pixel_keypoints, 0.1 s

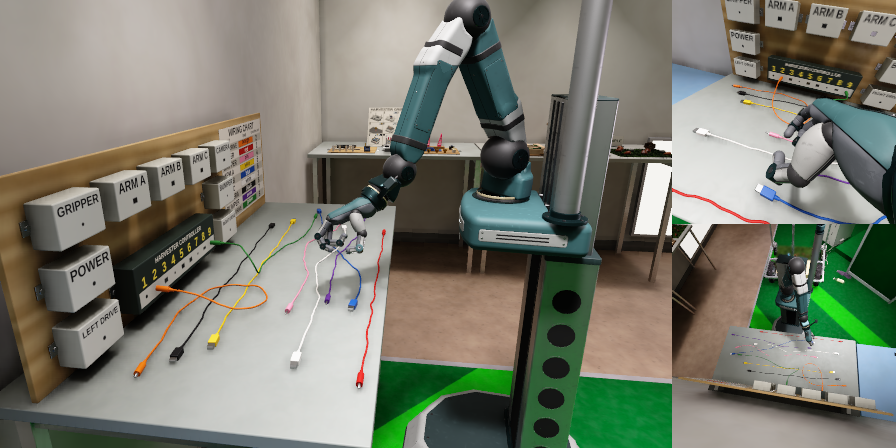R 7 68 992, -11 96 -25, -98 -6 21, 15, tips 17 26 107, 17 68 107, 6 44 74. Base. Camera 491, -1 -95 -31

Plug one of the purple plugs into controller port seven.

R507485525506563526493561526t500500500i500500500m500500500 B500500500
